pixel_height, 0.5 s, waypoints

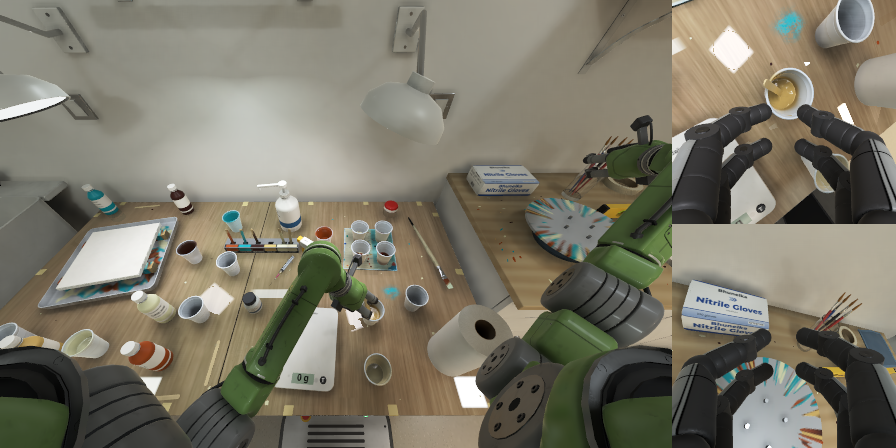R 699 326 514, 36 50 79, 88 -47 -10, 22, tips 18 -19 146, 18 19 146, -18 19 146, -18 -19 146. L 66 607 245, 38 92 6, 80 -30 -51, 22, tips 18 19 147, 18 -19 147, -18 -19 146, -18 19 147. Base. Head 0 48. Camera 748, 0 74 67, 100 0 0

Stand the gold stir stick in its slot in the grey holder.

R603159422500500500499t500500500i500500500m500500500r500500500 L361297133500500500500t500500500i500500500m500500500r500500500 B500500500
